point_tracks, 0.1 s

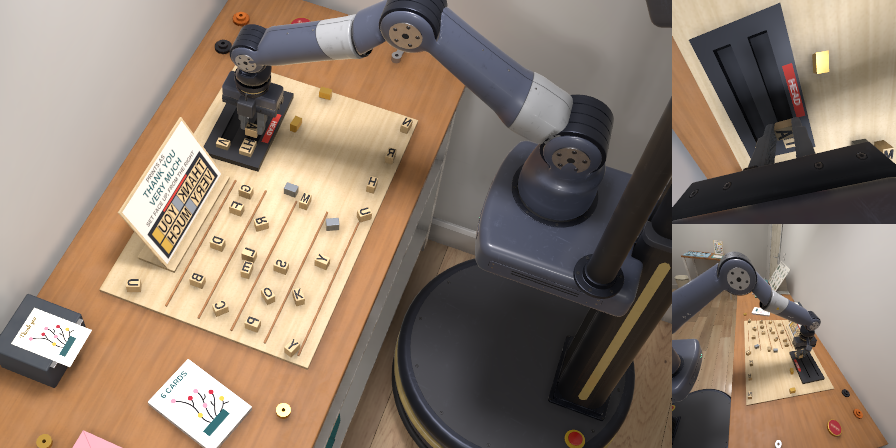R -168 -200 1980, -7 54 84, 95 30 -12, 24. Base. Camera 1617, 4 -55 -84
0: (251.9, 84.9, 1.880)
1: (241.7, 120.8, 1.983)
2: (262.2, 127.2, 1.978)
base: (0.000, 0.000, 0.000)

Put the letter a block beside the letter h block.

0: (256.7, 89.8, 1.888)
1: (244.6, 124.4, 1.990)
2: (260.9, 130.2, 1.988)
